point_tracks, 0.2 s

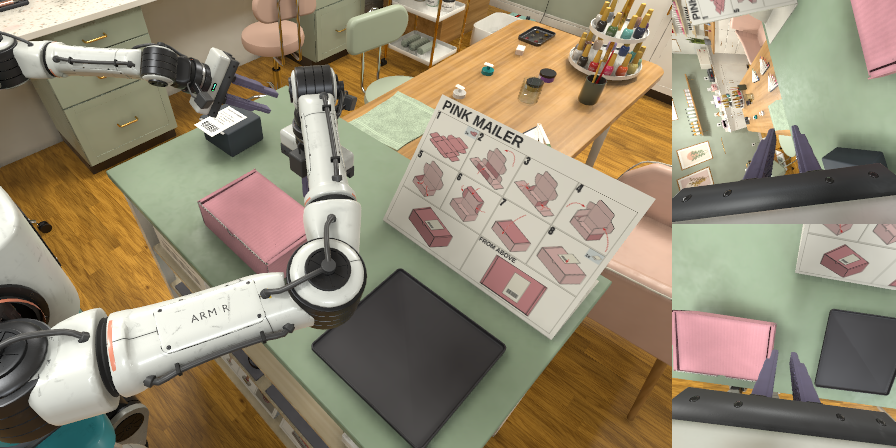R -32 -19 855, 0 68 73, 70 53 -49, 22. L -157 -284 1063, 69 6 72, -48 78 39, 30. Base. Camera 776, 0 -68 -74
0: (315.7, 162.1, 0.767)
1: (310.0, 206.7, 0.865)
2: (325.4, 218.4, 0.844)
10: (221.6, 85.2, 0.977)
11: (262.4, 109.1, 1.073)
12: (271.5, 89.9, 1.053)
base: (0.000, 0.000, 0.000)

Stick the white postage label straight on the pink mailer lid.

0: (315.5, 162.0, 0.767)
1: (309.8, 206.7, 0.865)
2: (325.2, 218.4, 0.844)
10: (221.5, 85.2, 0.977)
11: (262.3, 109.2, 1.073)
12: (271.4, 90.0, 1.053)
base: (-0.009, 0.000, 0.032)
